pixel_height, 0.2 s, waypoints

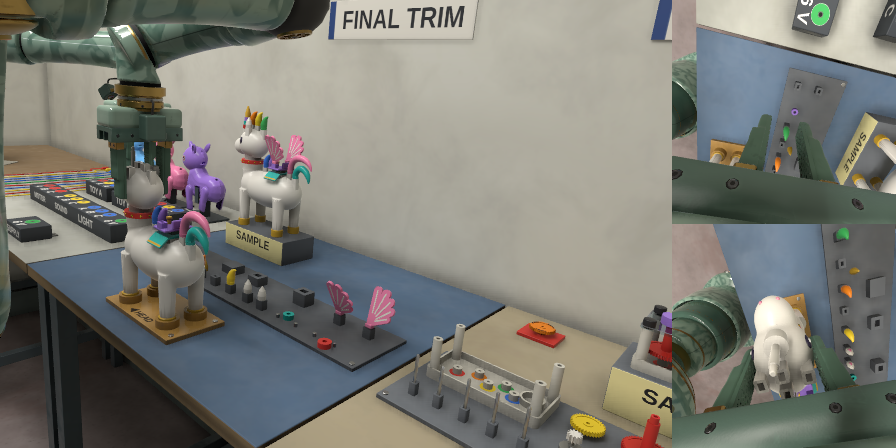R -283 170 770, 0 100 1, 68 0 74, 55. L -361 173 972, 0 100 0, 68 0 74, 28. Base. Camera 355, 2 25 97, 100 -8 0

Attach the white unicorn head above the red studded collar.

R141184189499500500521 L144175165 B500500500
